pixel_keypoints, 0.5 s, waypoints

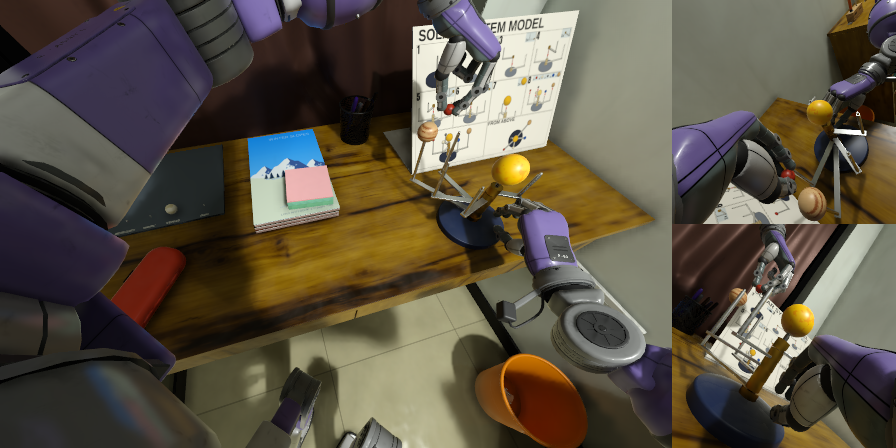R 324 -4 454, 8 -22 97, 7 -97 -22, 15, tips 15 32 124, 21 61 126, 4 62 126, -12 62 122. L 201 -211 407, 0 58 81, -98 -15 10, 9, tips 14 -35 125, 24 -58 126, 6 -59 125, -10 -43 56. Base. Head 30 55. Camera 419, 0 -57 -82

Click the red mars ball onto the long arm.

R713522501661510502665480499t500500500m500499500r500500500 L672206541625330532637332533t502485495i498509497m500507497r500500500 B500500500 E498500
